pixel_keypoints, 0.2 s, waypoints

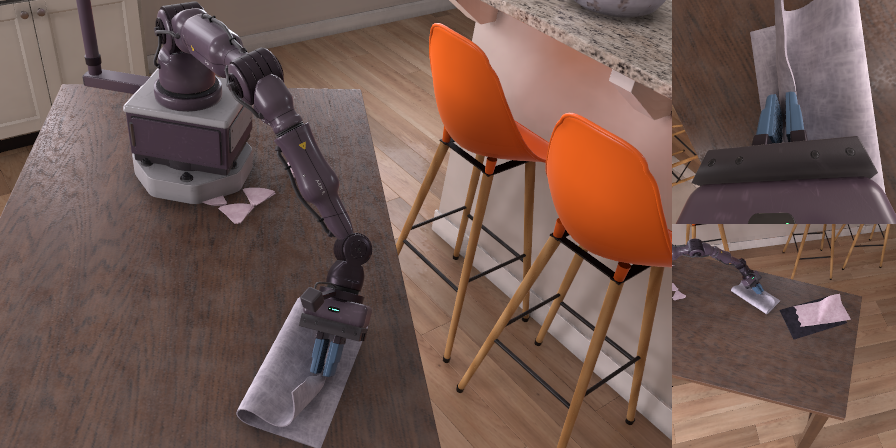R -18 214 1055, -24 97 -10, -95 -21 24, 9. Camera 1787, 6 -78 -63

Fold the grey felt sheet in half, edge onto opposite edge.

R505597502496716502478709502
